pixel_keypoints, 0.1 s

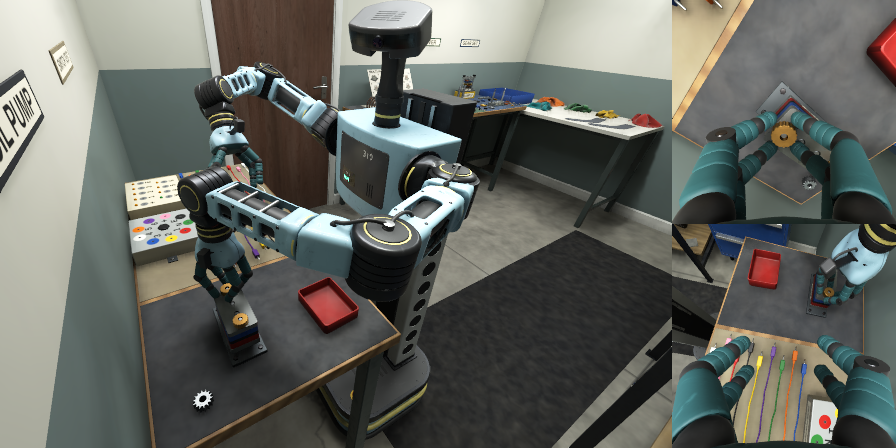R -232 -98 748, 26 96 4, -73 23 -64, 69, tips 19 -43 131, 19 43 131, -19 43 131, -19 -43 131. L -222 130 630, -4 84 54, 95 19 -23, 13, tips 19 15 131, 19 -15 131, -19 -15 131, -19 15 131. Base. Camera 546, 5 -84 -54

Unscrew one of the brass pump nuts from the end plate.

R390366500421434503385442497t500500500i500500500m500500500r500500500 L381523499396596501386592498t500495500i500505500m500504500r500495500 B500500500
